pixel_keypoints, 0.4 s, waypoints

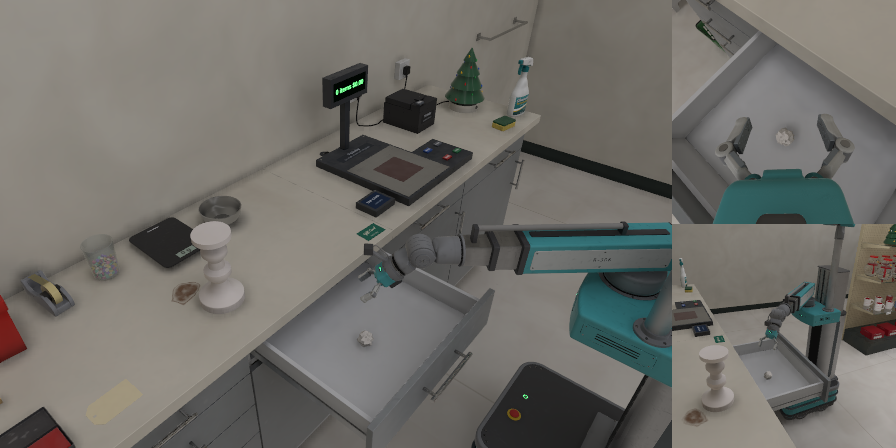R 66 175 1343, -75 55 36, -3 -58 82, 70. Camera 1130, 0 -81 -58

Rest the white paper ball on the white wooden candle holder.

R580566499549622503544587502
